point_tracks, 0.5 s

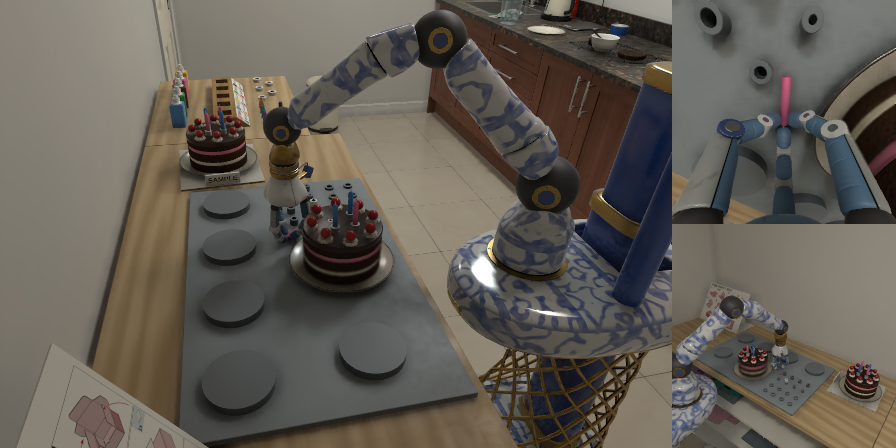R -108 21 1090, -2 83 55, 51 48 -71, 10, tips 0 -13 146, 11 7 147, -11 6 146. Base. Camera 645, 2 -84 -55
0: (284.0, 185.1, 1.024)
1: (283.1, 229.4, 1.101)
2: (289.1, 236.1, 1.079)
3: (0.000, -0.013, 0.146)
4: (0.011, 0.007, 0.147)
5: (-0.011, 0.006, 0.146)
base: (0.000, 0.000, 0.000)

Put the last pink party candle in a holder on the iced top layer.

0: (273.9, 185.9, 1.020)
1: (273.5, 230.7, 1.095)
2: (279.2, 236.9, 1.076)
4: (0.010, 0.006, 0.146)
